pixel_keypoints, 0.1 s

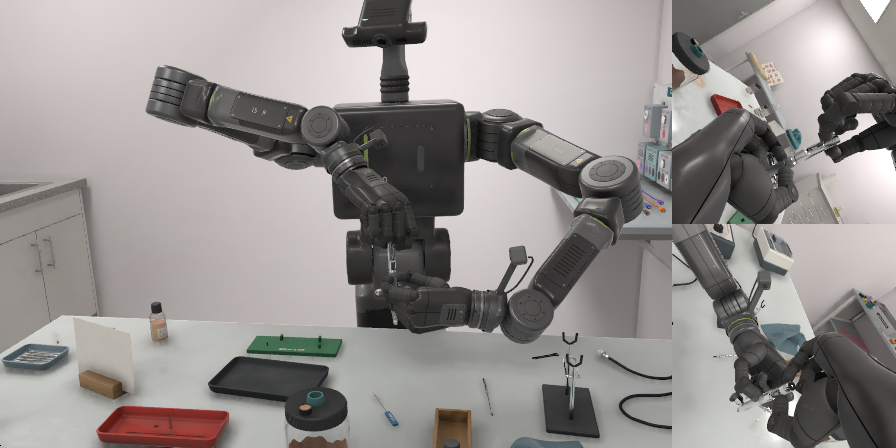R 87 44 969, 11 97 21, 67 8 -74, 7, tips 18 31 107, 18 63 108, 6 43 72, -10 40 62, -21 39 57. L 83 86 989, -71 -34 61, 69 -22 68, 0, tips 18 -36 106, 19 -55 108, 7 -45 62, -11 -43 55, -23 -42 51. Base. Camera 502, -4 -97 -24

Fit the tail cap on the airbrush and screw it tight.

R546429497548540493561540502t500500500i500500500m500500502r500500501l500500502 L611625500t502481489i505520483m500500499r500500500l501500499
